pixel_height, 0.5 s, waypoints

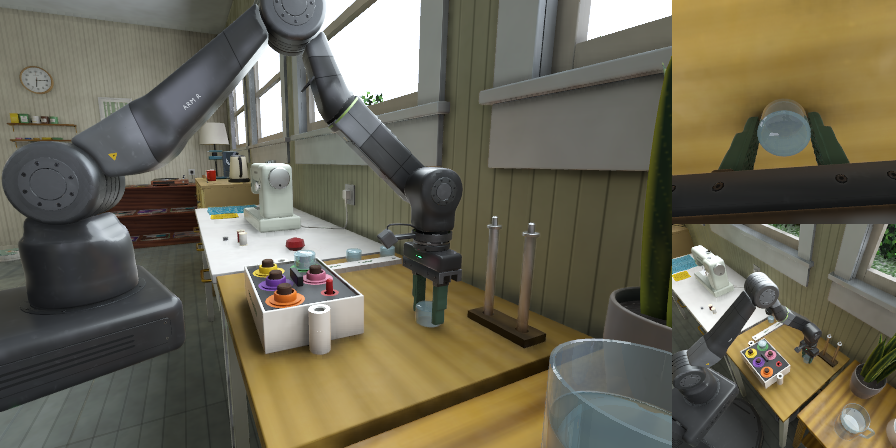R 167 277 589, -1 100 0, -36 0 93, 46. Base. Camera 298, 0 19 98, 100 1 0

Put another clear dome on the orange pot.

R419286069500500500496 B500500500
